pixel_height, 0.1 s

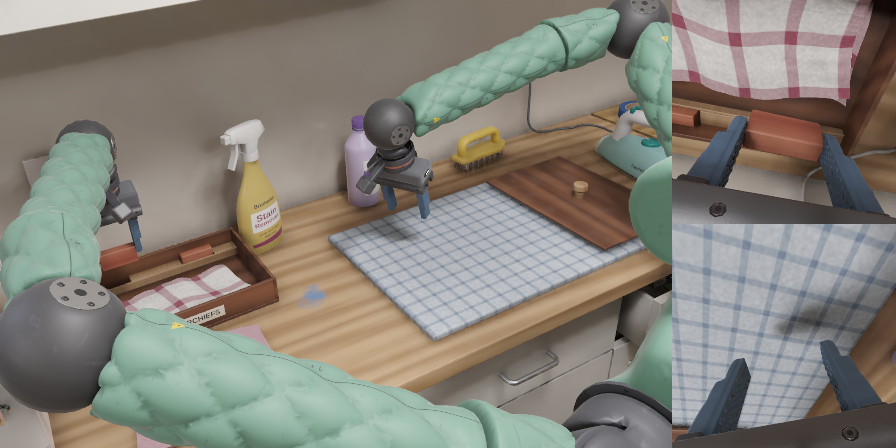R 94 628 1110, 17 95 27, -83 -1 55, 61. L -426 588 956, -7 99 15, -89 1 -45, 62. Base. Camera 723, -4 51 86, 100 7 0

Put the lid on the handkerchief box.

R438199095498510501500 L105246117500498501490 B500500500
